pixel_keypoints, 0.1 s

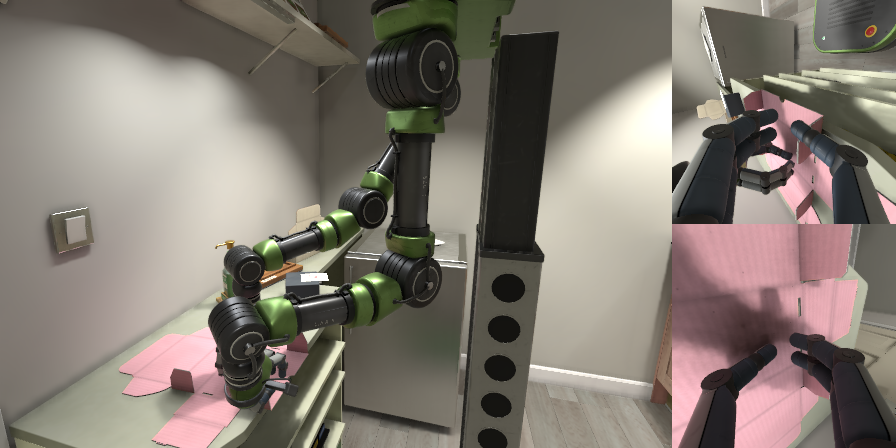R -235 324 843, -21 93 -30, -25 -34 -91, 14, tips 0 -16 146, 12 15 147, -12 15 147. L -122 305 738, 19 38 90, -29 90 -32, 14, tips 0 16 145, 12 -15 146, -12 -15 146. Base. Camera 540, 0 -97 -23

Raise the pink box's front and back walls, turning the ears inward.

R412635509401714511393714504t500500500i500500500m500500500 L418731511436749508443717511t500500500i500500500m500500500 B500500500
